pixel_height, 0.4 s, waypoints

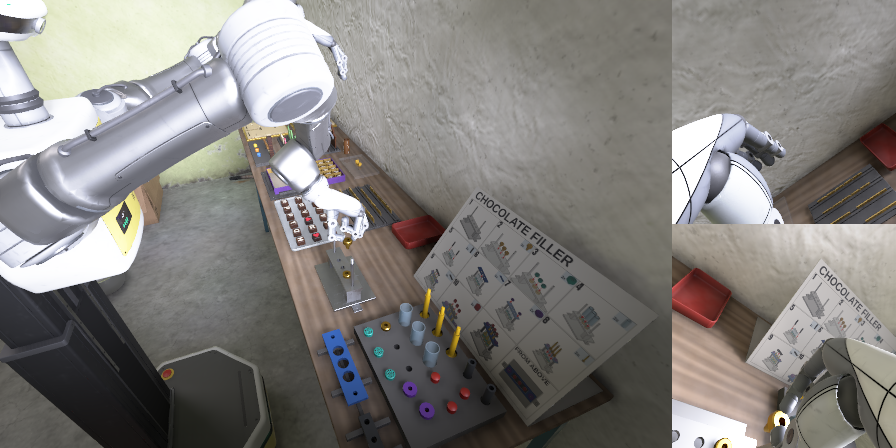R 7 515 621, 3 99 -15, 100 -3 4, 7, tips 17 34 122, 18 66 125, 7 49 68, -11 46 61. L -47 225 990, 0 100 0, -94 0 -33, 104, tips 9 10 133, 25 -112 135, 6 -113 135, -11 -113 131. Base. Camera 697, -2 60 80, 100 4 0

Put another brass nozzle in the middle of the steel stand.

R342253110501490499493t501513495i502486493m500500500r500500500 L322076472 B500500500
